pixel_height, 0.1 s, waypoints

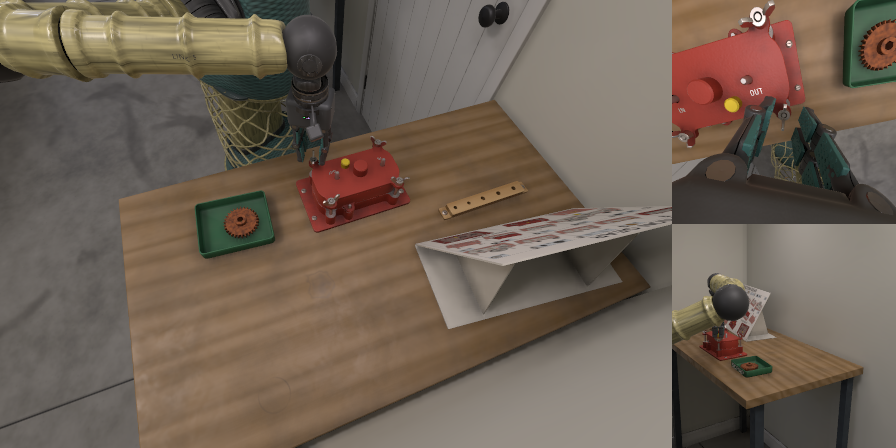R -28 546 465, 0 100 0, -99 0 17, 34. Base. Camera 672, 3 88 46, 100 -4 0

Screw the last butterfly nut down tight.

R313153115500489500500 B500500500
